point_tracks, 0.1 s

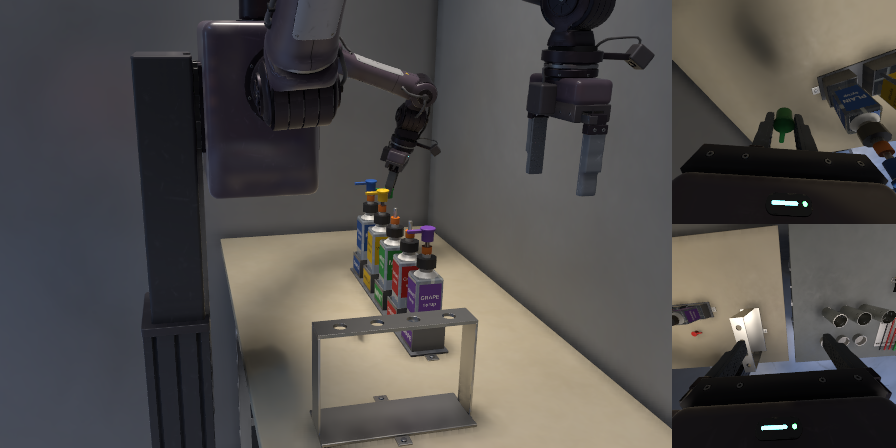R 280 -62 833, -1 96 29, 23 29 -93, 110. L 142 -90 1797, -26 90 35, -25 29 -92, 27. Base. Camera 634, 1 -96 -29
0: (568.5, 75.9, 0.798)
1: (531.9, 162.9, 0.893)
2: (587.9, 185.7, 0.772)
10: (400.4, 148.1, 1.755)
11: (385.9, 191.8, 1.775)
12: (388.9, 187.6, 1.819)
base: (0.000, 0.000, 0.000)

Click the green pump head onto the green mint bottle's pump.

0: (568.4, 75.9, 0.797)
1: (531.7, 162.8, 0.893)
2: (587.8, 185.7, 0.772)
10: (410.9, 144.0, 1.708)
11: (396.6, 188.0, 1.737)
12: (397.3, 186.2, 1.756)
